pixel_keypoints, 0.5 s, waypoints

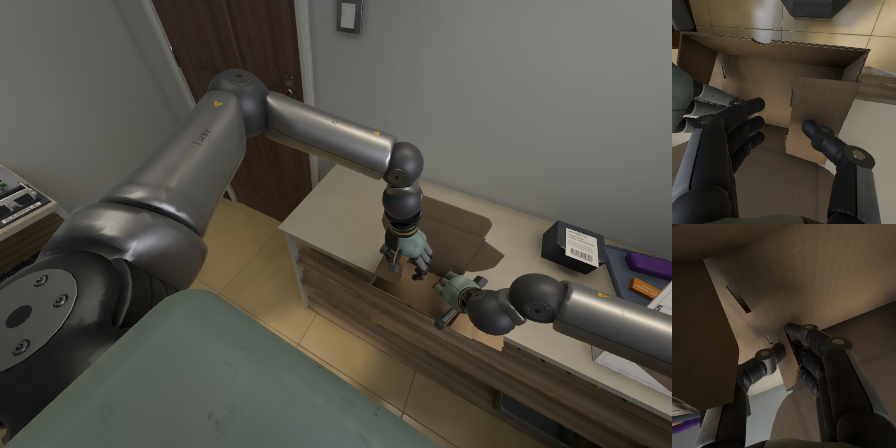R 313 175 662, 16 8 98, -76 -63 17, 0, tips 0 -6 141, 23 10 147, 0 7 147, -23 5 147. L 184 107 635, 24 67 71, -84 -22 49, 43, tips 0 30 143, 23 -30 147, 0 -31 147, -23 -30 147. Base. Head 30 50. Camera 1449, 0 -64 -77

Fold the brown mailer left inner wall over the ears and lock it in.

R627610514615600511609593511t500523487i500482492m500480490r500483491 L563524534553560531582573518t500515505i500499500m500500500r500500500 B500500500
